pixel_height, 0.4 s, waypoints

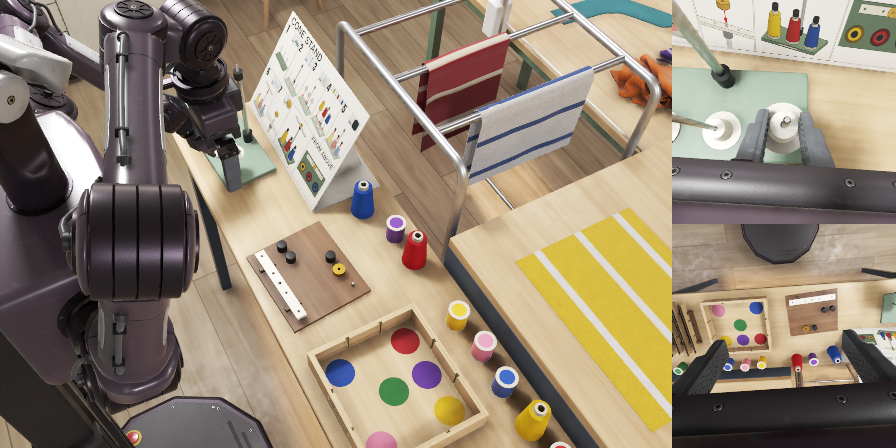R -171 707 641, 0 100 0, -48 0 88, 110. L -260 1217 1127, 52 81 28, 47 1 -88, 28. Base. Camera 1327, 0 81 59, 100 0 0

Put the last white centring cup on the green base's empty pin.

R216153620 L234161054499500500490 B500500500
